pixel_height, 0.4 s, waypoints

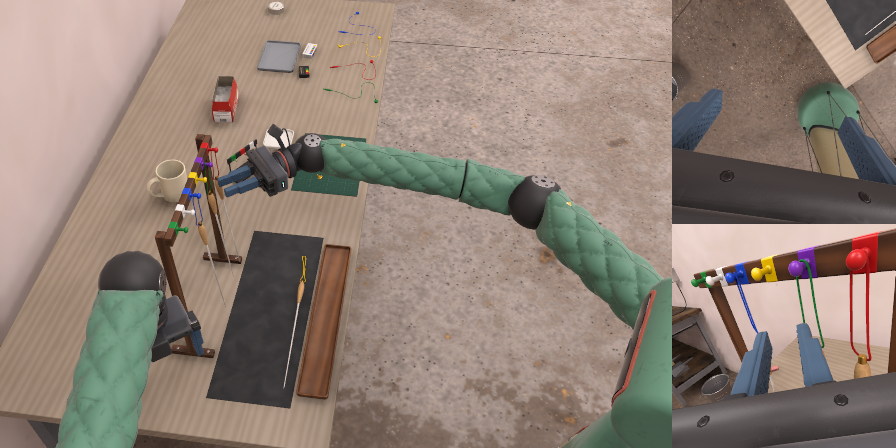R -235 1043 1052, -86 0 -50, -50 0 86, 25. L -276 959 570, 0 100 0, 87 0 50, 110. Camera 1398, 0 74 67, 100 0 0

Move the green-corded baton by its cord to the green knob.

R221176355500500500500 L161362440
